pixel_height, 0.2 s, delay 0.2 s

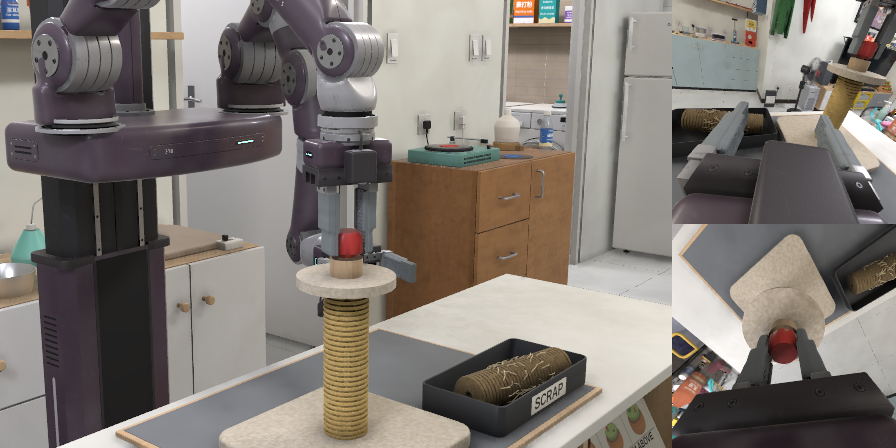R 14 235 1015, 0 100 0, 91 0 41, 34. L 65 333 1225, 49 1 -87, -87 -1 -49, 90. Base. Camera 508, 0 20 98, 100 0 0

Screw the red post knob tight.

R346241273501606499466 L379275175 B500500500
